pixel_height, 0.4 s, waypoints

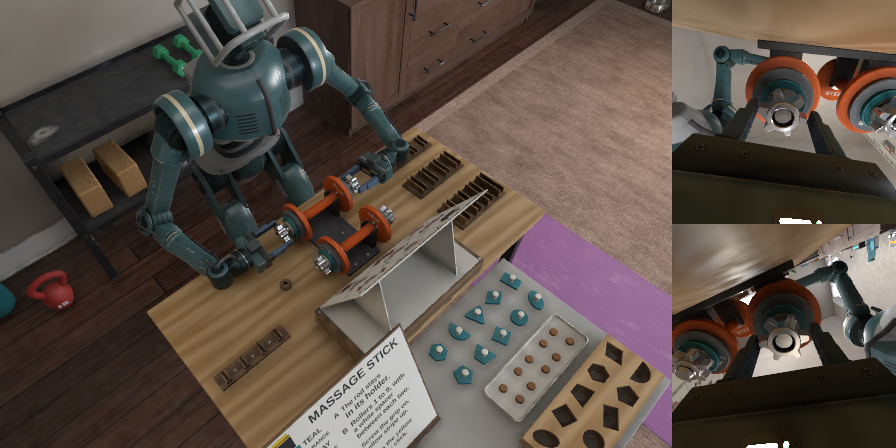R -191 1136 839, 74 1 67, -66 -15 73, 68. L 21 1135 1027, -74 0 -67, 67 -14 -73, 68. Base. Camera 1216, -2 79 61, 100 3 0

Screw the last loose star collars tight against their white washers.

R280233080418499425500 L352183081582500574500
